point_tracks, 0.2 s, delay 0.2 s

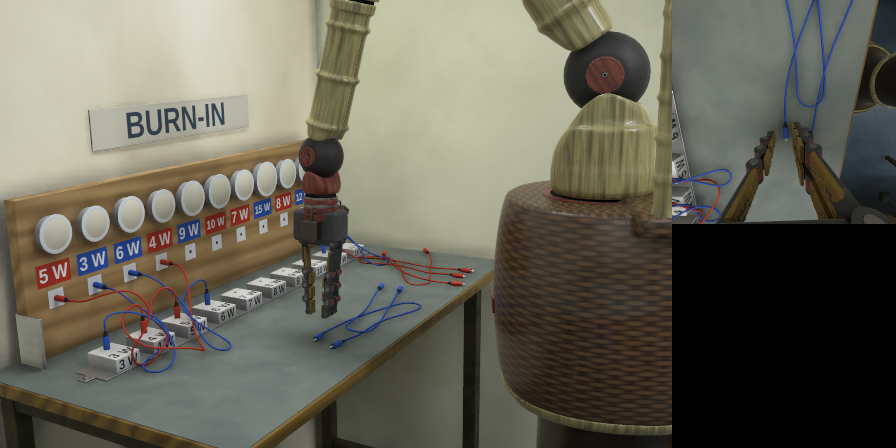R -30 150 1454, -1 99 16, 90 8 -42, 26. Base. Camera 1309, -3 -98 -22
0: (319.4, 240.0, 1.435)
1: (307.9, 301.5, 1.463)
2: (329.9, 304.5, 1.444)
base: (0.000, 0.000, 0.000)

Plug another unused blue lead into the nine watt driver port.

0: (321.9, 248.5, 1.438)
1: (310.5, 309.6, 1.467)
2: (332.4, 312.7, 1.448)
